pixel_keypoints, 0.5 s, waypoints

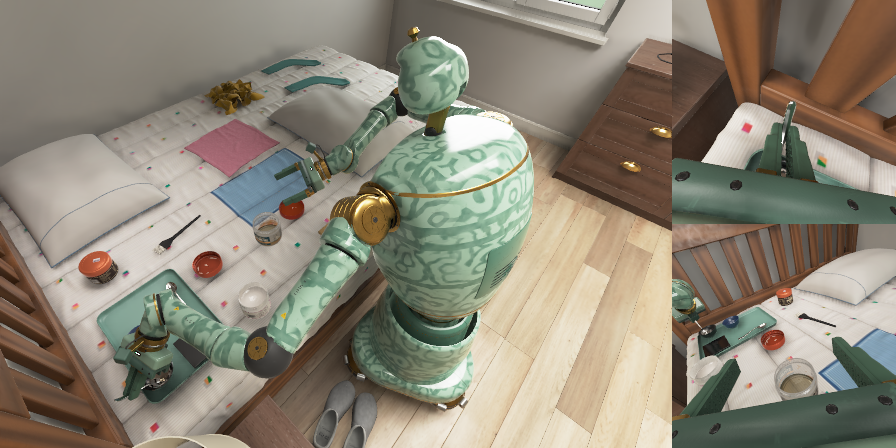R -164 -110 1021, -90 43 3, -32 -73 61, 110. L -465 382 752, -37 92 8, -87 -38 31, 7. Base. Camera 923, 2 -65 -76

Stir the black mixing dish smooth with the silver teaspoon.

R481421500 L305667514287739497294744502 B500500500
